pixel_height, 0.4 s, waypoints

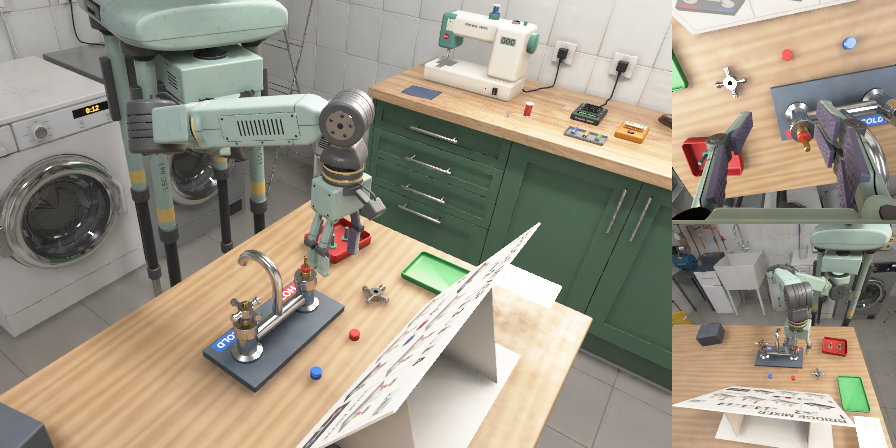R 31 536 698, -1 100 -1, -73 -1 -68, 69. Base. Camera 681, 3 56 83, 100 -6 0

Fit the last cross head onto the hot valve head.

R374276048500500499500 B500500500
